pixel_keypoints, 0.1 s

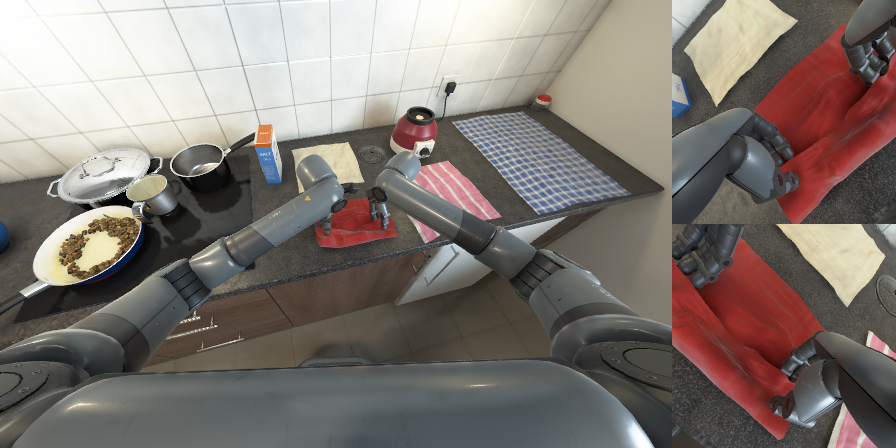R 145 -1 732, 17 87 47, -31 -40 86, 15, tips 17 30 123, 25 62 124, 6 62 124, -14 63 121. L -29 11 699, 6 88 46, 10 46 -88, 17, tips 17 -29 124, 25 -63 124, 6 -63 124, -14 -62 121. Base. Head -2 55. Camera 1520, 0 -57 -82

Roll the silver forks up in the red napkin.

R541445504546500498540493509t500497500i501508501m500507501r500504500 L487445502490506496489497508t500503500i500496500m500496500r500495500 B500500500
